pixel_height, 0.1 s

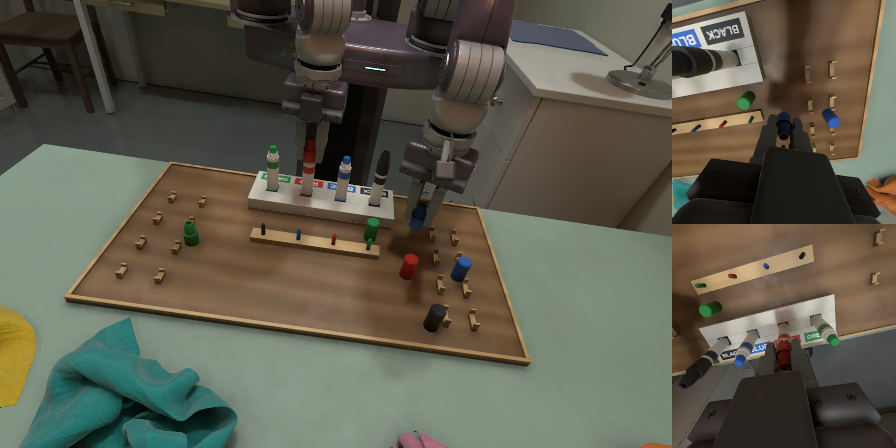R -3 339 570, 0 100 0, -99 0 14, 22. L 180 364 460, -1 100 0, 90 1 -43, 21. Base. Camera 465, 8 66 75, 99 -12 0

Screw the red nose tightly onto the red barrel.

R310151125500558500490 L419212101500500500479 B500500500
